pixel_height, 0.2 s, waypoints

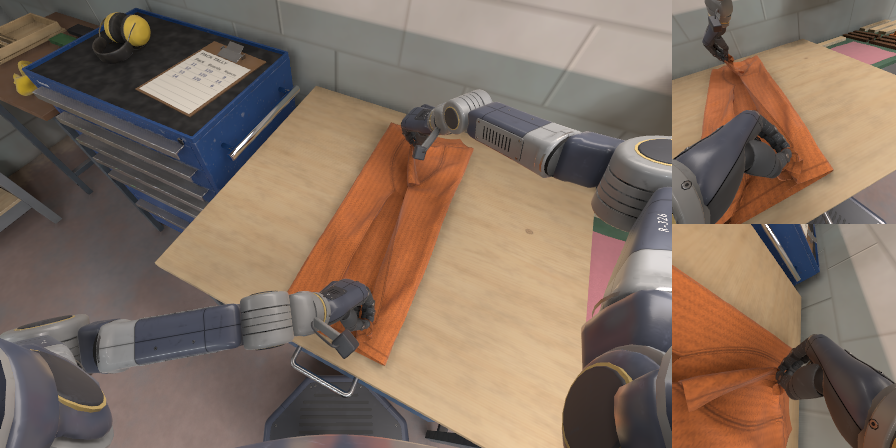R 214 569 618, 26 93 27, -68 -2 73, 0, tips 18 49 121, 18 62 127, 4 53 124, -12 50 122, -27 51 110. L 57 596 157, 38 90 -22, -53 1 -85, 0, tips 16 -46 121, 16 -60 126, 4 -57 125, -13 -52 122, -28 -53 109. Base. Head 0 57. Camera 776, 0 84 54, 100 0 0

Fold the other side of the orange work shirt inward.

R422137229500503500500t501523487i502475490m501492496r500501500l500500500 L369322192502500503500t504476487i504523490m501510495r500499500l500499500 B500500500 E500499
